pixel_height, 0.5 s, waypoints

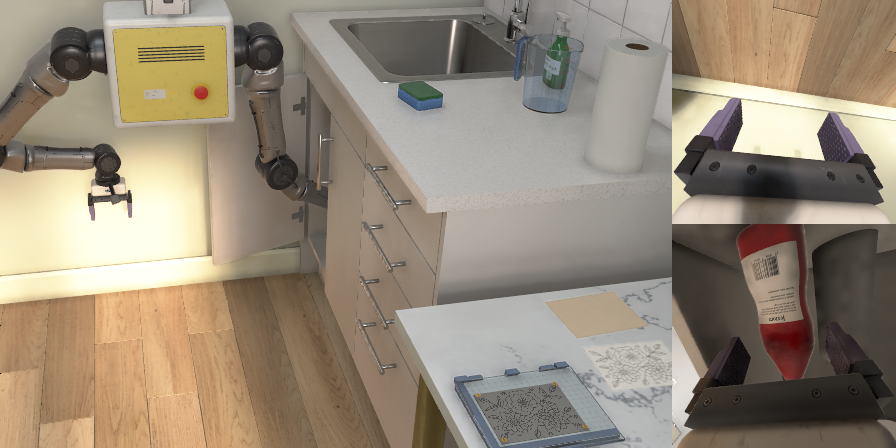R 125 1285 2130, 20 32 -92, 98 0 21, 94. L -618 1193 2148, 0 100 0, -97 0 -23, 94. Base. Camera 1408, 2 49 87, 100 -4 0

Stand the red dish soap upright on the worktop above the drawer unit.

R366260118500500500500 L111212215 B500500500
